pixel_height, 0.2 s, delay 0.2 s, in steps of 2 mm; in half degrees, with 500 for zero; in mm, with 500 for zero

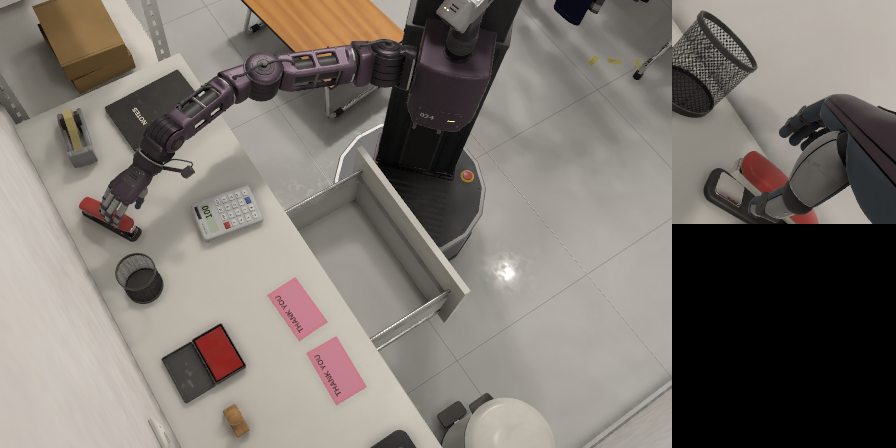R -381 1323 621, -32 91 -27, -50 -40 -77, 61, tips 13 3 105, 18 76 106, 3 76 105, -10 77 102, -23 79 90. Camera 2203, 5 91 42, 100 -6 0

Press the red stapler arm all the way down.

R124213438496495503503t500498500i500502500m500501500r500501500l500500500
